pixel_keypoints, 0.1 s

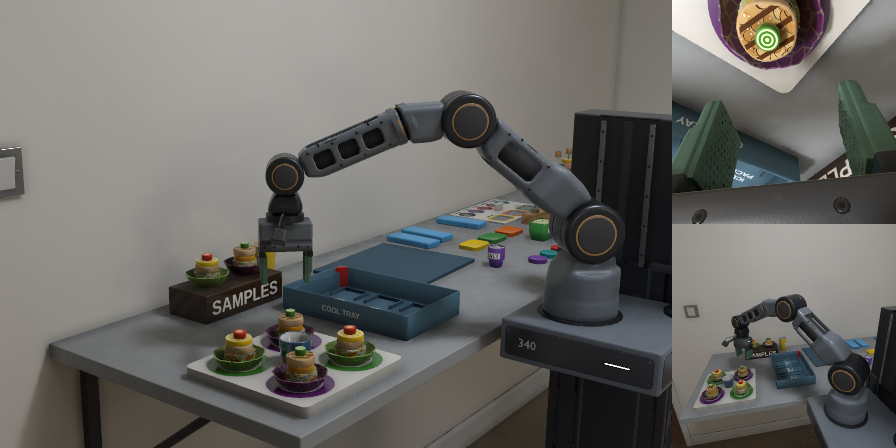R -93 94 1654, -1 98 20, -99 2 -14, 68. Base. Camera 609, 1 -97 -23

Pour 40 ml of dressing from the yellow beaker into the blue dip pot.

R446468529469563519423563526 B500500500
